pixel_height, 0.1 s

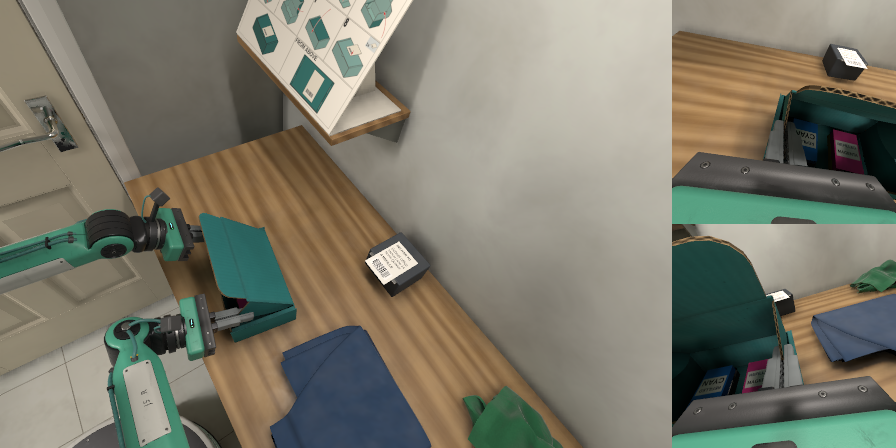R -97 701 257, 90 20 38, 38 4 -92, 2. L -190 681 435, 77 50 40, 48 -3 -88, 3. Base. Camera 803, 10 81 58, 99 -13 0

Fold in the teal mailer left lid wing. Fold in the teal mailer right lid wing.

R245312104501498499498 L216234123501501500519 B500500500
